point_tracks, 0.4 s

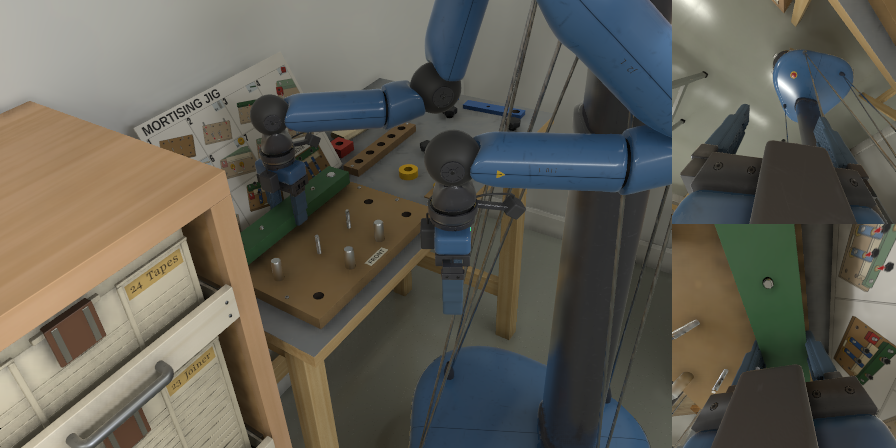R -97 -23 1328, 11 80 58, -79 -29 55, 56. L 180 91 993, 11 81 58, 15 -59 79, 94. Base. Camera 1596, -11 -81 -58
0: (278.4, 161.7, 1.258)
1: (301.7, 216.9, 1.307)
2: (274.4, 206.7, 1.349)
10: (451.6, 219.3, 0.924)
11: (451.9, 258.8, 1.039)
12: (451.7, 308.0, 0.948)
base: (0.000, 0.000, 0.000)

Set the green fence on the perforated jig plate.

0: (279.3, 165.9, 1.263)
1: (305.4, 221.8, 1.308)
2: (272.6, 209.5, 1.358)
10: (451.6, 219.2, 0.923)
11: (451.9, 258.7, 1.038)
12: (451.7, 307.9, 0.948)
